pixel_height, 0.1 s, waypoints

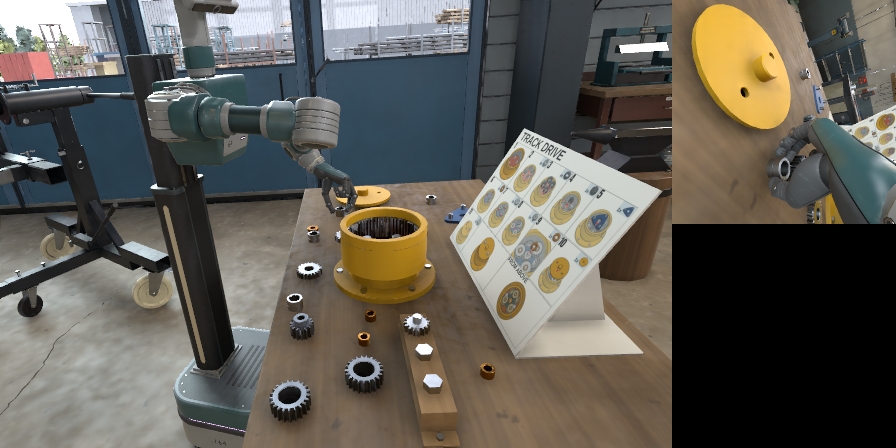R -15 433 1103, 5 91 -42, 99 -1 10, 28, tips 15 25 124, 24 68 125, 6 68 125, -10 40 66, -22 39 60. Base. Camera 453, -2 40 92, 100 6 0

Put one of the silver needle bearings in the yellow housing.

R339207021500500500481t502521494i499490497m500489496r500500497l501500497
